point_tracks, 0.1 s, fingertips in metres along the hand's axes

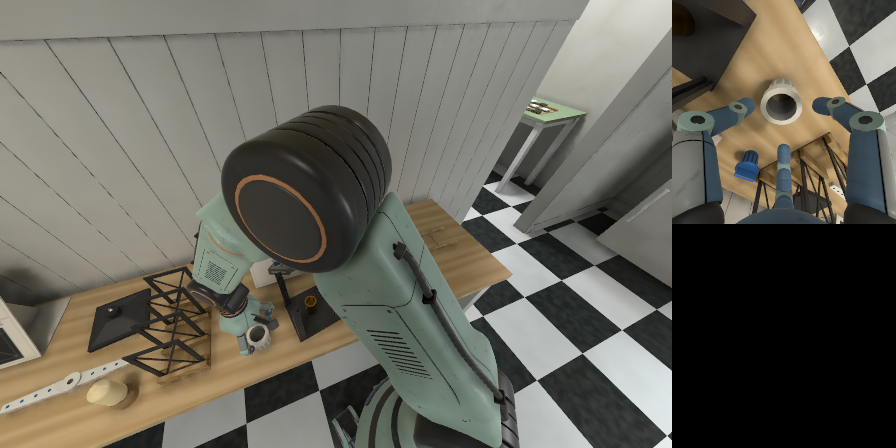R -225 284 600, -1 70 71, -75 46 -47, 73, tips 0 -45 146, 39 22 147, -39 22 146. Base. Camera 724, 0 -70 -71
0: (237.3, 309.9, 0.514)
1: (266.4, 317.4, 0.621)
2: (234.0, 341.3, 0.578)
3 thumb: (0.000, -0.045, 0.146)
4 index: (0.039, 0.022, 0.147)
5 middle: (-0.039, 0.022, 0.146)
base: (0.000, 0.000, 0.000)

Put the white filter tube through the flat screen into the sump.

0: (241.8, 312.5, 0.527)
1: (269.7, 319.4, 0.634)
2: (238.0, 343.0, 0.590)
3 thumb: (0.000, -0.044, 0.146)
4 index: (0.039, 0.023, 0.147)
